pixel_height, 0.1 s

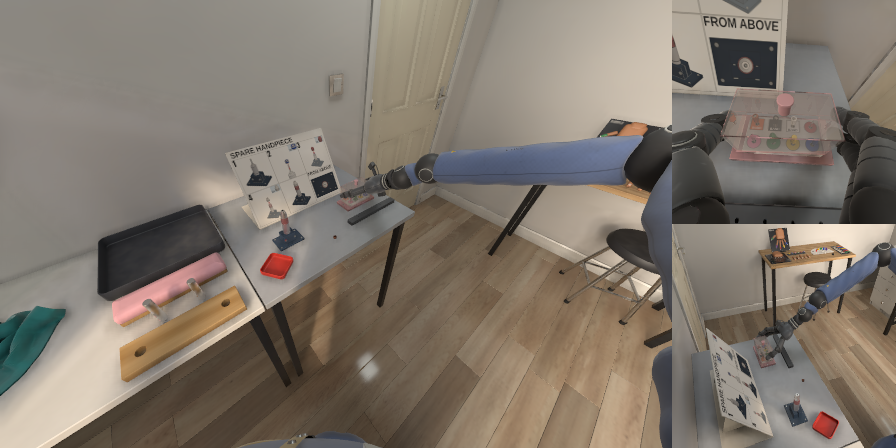R 90 529 836, -51 57 64, 78 0 63, 122, tips 0 -74 177, 15 71 178, -15 71 178. Base. Camera 598, 0 66 75, 100 0 0

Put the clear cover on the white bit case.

R356189066500500500485t500508501i500491501m500493500 B500500500
